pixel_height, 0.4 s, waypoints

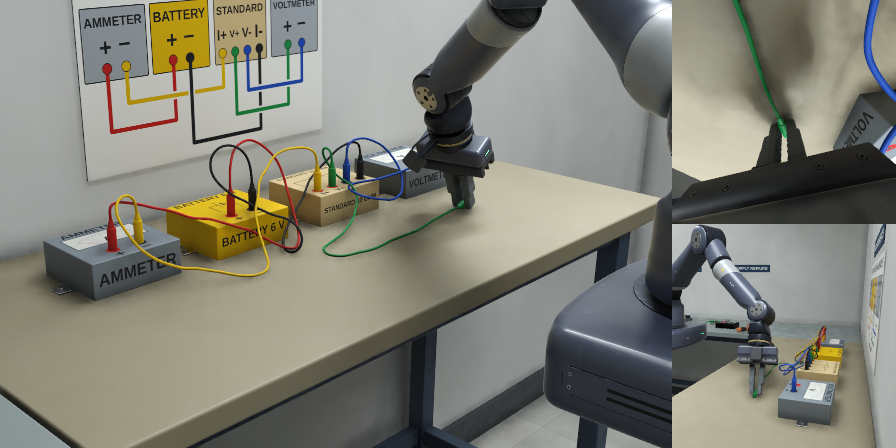R 210 457 1435, 23 91 35, -84 0 55, 10. Camera 472, 0 33 94, 100 -1 0

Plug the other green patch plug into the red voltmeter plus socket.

R463189030497504503490
